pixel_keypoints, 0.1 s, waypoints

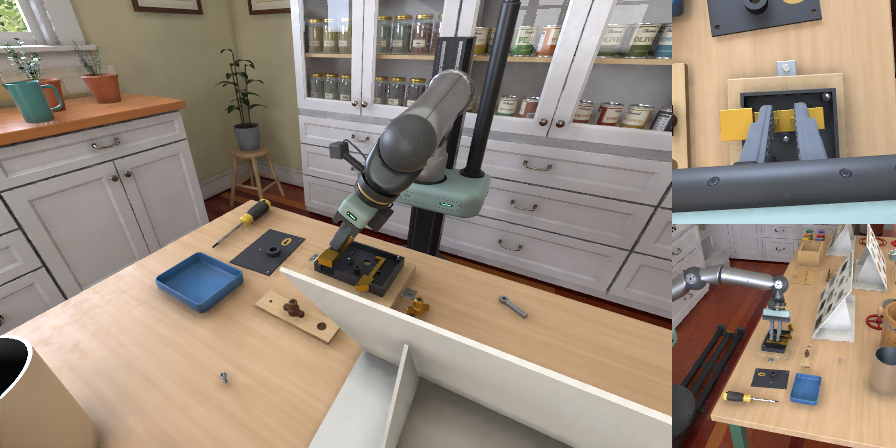R 8 28 575, -41 62 67, 50 -47 73, 18. Base. Camera 397, -1 -85 -52

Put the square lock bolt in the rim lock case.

R534462507500529518506521495 B500500500
